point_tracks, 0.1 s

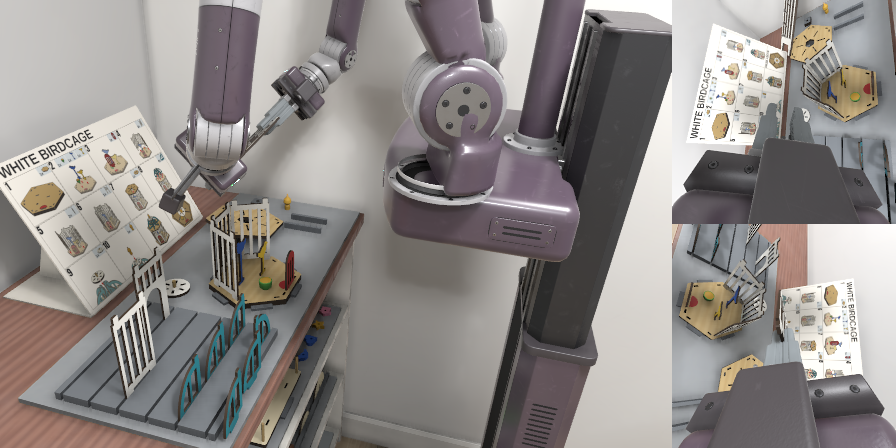R -137 -190 1080, -63 73 -27, -63 -69 -36, 3. L -202 -79 865, -28 14 95, 67 74 9, 20. Base. Camera 625, 4 -89 -46
0: (304.9, 85.2, 1.112)
1: (269.1, 130.0, 1.084)
2: (261.0, 121.2, 1.076)
10: (211.3, 152.7, 0.751)
11: (214.8, 182.3, 0.867)
12: (197.1, 163.2, 0.863)
base: (0.000, 0.000, 0.000)

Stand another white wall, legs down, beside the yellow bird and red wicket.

0: (305.5, 81.4, 1.101)
1: (267.8, 128.1, 1.091)
2: (260.8, 120.7, 1.082)
10: (215.8, 144.4, 0.753)
11: (209.6, 183.9, 0.860)
12: (193.0, 163.7, 0.858)
